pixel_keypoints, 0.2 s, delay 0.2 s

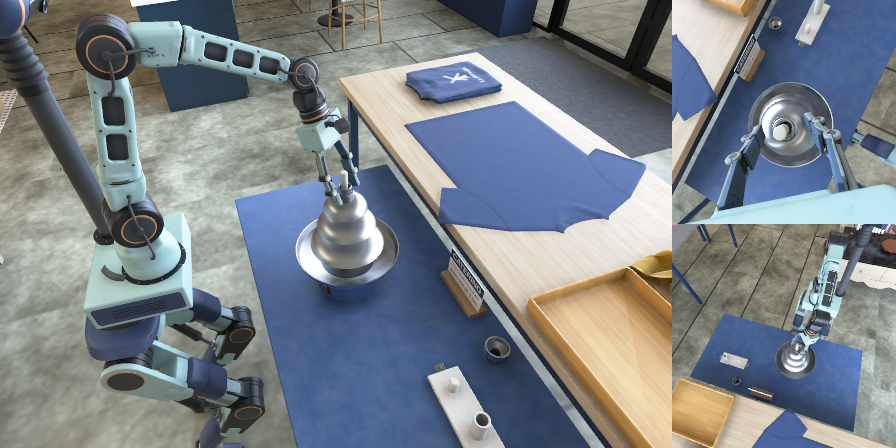R 19 -86 1057, 34 80 50, -51 60 -61, 70. Base. Camera 991, -4 -73 -68

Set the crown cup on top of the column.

R483365493
